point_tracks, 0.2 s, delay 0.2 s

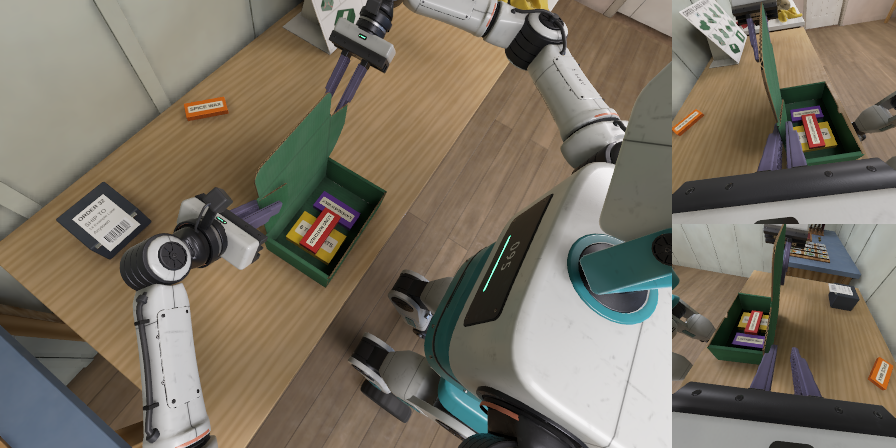R -12 -252 718, -47 82 31, -83 -53 15, 25. L -123 -35 622, 37 -32 87, 83 54 -15, 7. Base. Camera 743, 9 -39 -92
0: (356.5, 55.0, 0.681)
1: (338.2, 113.5, 0.714)
2: (321.1, 103.6, 0.721)
10: (229.8, 225.2, 0.517)
11: (276.3, 208.5, 0.620)
12: (264.9, 200.8, 0.624)
base: (0.000, 0.000, 0.000)

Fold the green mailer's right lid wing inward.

0: (365.9, 66.1, 0.678)
1: (352.8, 127.7, 0.709)
2: (324.2, 111.0, 0.721)
10: (229.9, 225.3, 0.517)
11: (275.8, 208.1, 0.620)
12: (265.3, 201.2, 0.623)
